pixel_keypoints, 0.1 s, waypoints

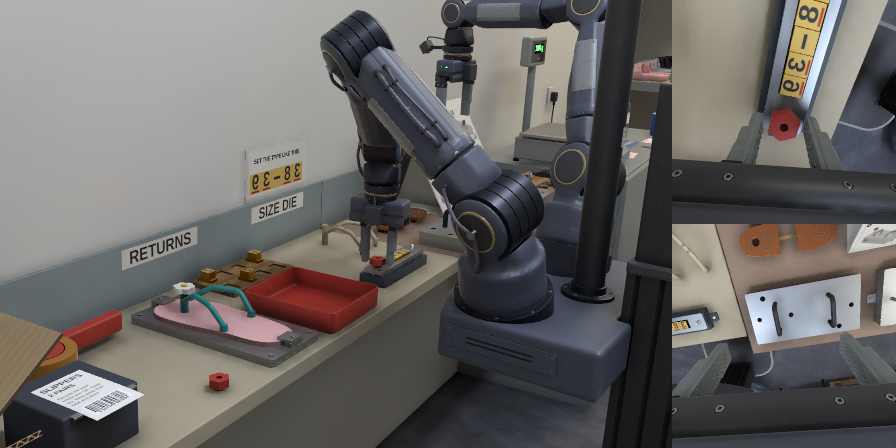R 272 -259 1867, -4 96 27, 59 -20 78, 110. L 83 66 1601, -3 96 27, 92 14 -37, 40. Camera 1351, 4 -96 -27

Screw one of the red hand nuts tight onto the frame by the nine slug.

R619254500602336500628329500 L543461500555546512526548488
